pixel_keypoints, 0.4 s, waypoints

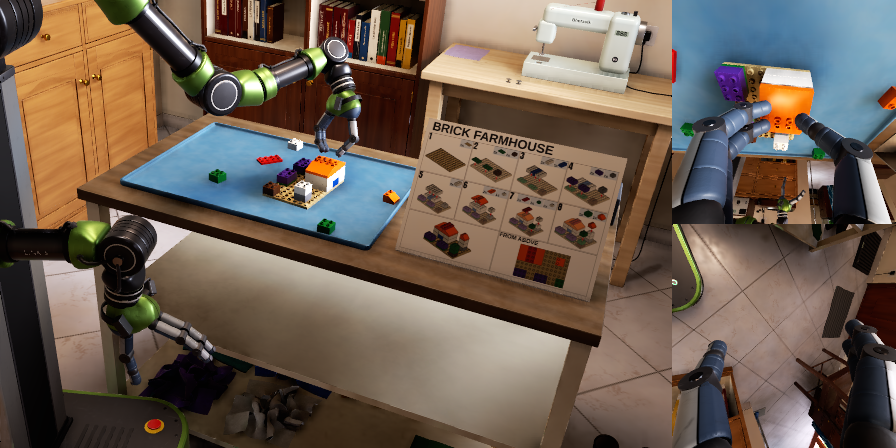R -282 237 1208, 45 80 39, 89 -36 -29, 126, tips 0 -75 146, 12 74 147, -12 74 147. L -9 -190 1818, -25 94 22, 87 32 -38, 25, tips 0 21 144, 12 -22 145, -12 -22 145. Base. Camera 817, 7 -87 -49

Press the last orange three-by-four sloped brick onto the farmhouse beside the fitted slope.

R294628500i500500500m500500500 L508324507499394505491390501t500492498i500507499m500508499 B500500500
